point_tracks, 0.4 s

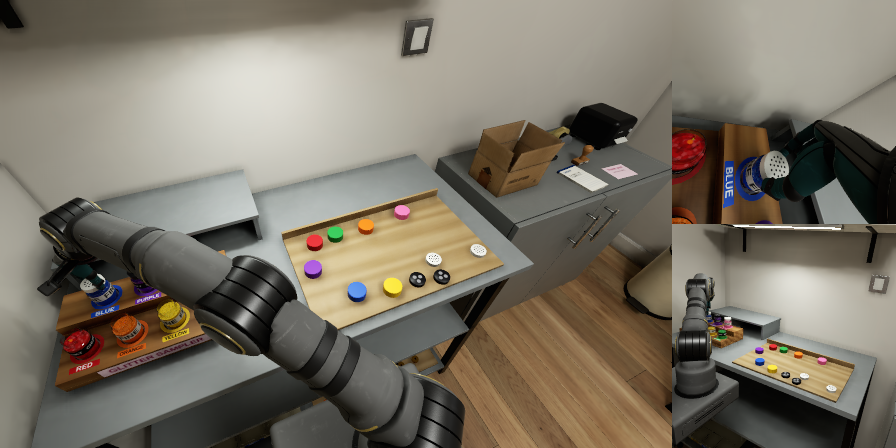R -480 111 603, 0 70 71, -92 -28 28, 21, tips 13 16 105, 13 61 105, 5 37 53. Base. Camera 1485, 0 -70 -71
0: (49.7, 239.2, 0.518)
1: (97.4, 283.3, 0.598)
2: (83.0, 276.3, 0.609)
3: (0.013, 0.016, 0.105)
4: (0.013, 0.061, 0.105)
5: (0.005, 0.037, 0.053)
base: (0.000, 0.000, 0.000)

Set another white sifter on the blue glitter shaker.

0: (49.8, 239.3, 0.518)
1: (99.1, 284.1, 0.597)
2: (81.6, 275.7, 0.611)
3: (0.013, 0.010, 0.105)
4: (0.013, 0.067, 0.106)
5: (0.005, 0.036, 0.058)
